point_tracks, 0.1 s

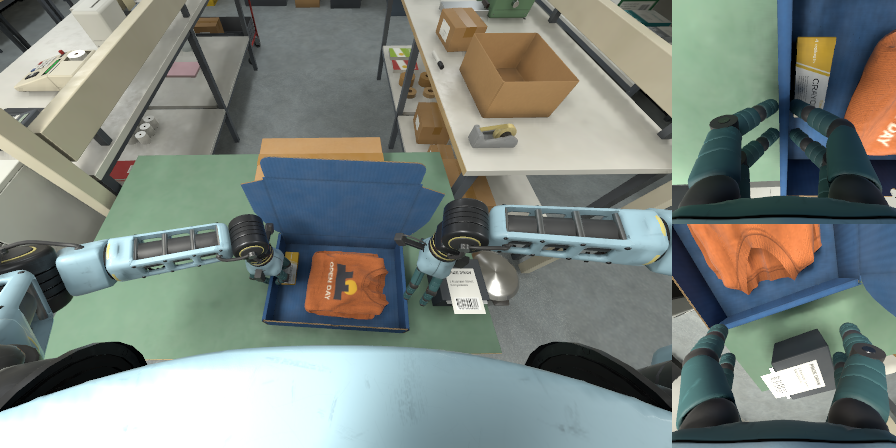R 203 113 583, -1 50 87, 37 -80 46, 112, tips 18 -66 131, 19 66 131, -19 66 131, -19 -66 131. L -168 135 664, 0 50 87, 100 5 -3, 10, tips 19 13 131, 19 -13 131, -19 -13 131, -19 15 131. Base. Head 0 60. Camera 698, 0 -50 -87
0: (439.9, 250.4, 0.479)
1: (414.7, 297.0, 0.552)
2: (426.3, 247.1, 0.613)
3: (0.018, -0.066, 0.131)
4: (0.019, 0.066, 0.131)
5: (-0.019, 0.066, 0.131)
6: (-0.019, -0.066, 0.131)
10: (261.2, 256.1, 0.560)
11: (278.2, 273.5, 0.663)
12: (267.2, 272.8, 0.664)
13: (0.019, 0.013, 0.131)
14: (0.019, -0.013, 0.131)
15: (-0.019, -0.013, 0.131)
16: (-0.019, 0.015, 0.131)
base: (0.000, 0.000, 0.000)
head: (0.000, 1.050)

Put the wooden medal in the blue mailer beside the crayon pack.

0: (439.8, 250.4, 0.479)
1: (414.6, 297.0, 0.552)
2: (426.3, 247.1, 0.613)
10: (261.2, 256.1, 0.560)
11: (277.0, 273.4, 0.663)
12: (268.4, 272.9, 0.664)
13: (0.019, 0.011, 0.131)
14: (0.019, -0.010, 0.131)
15: (-0.019, -0.010, 0.131)
16: (-0.019, 0.010, 0.131)
head: (-0.002, 1.049)
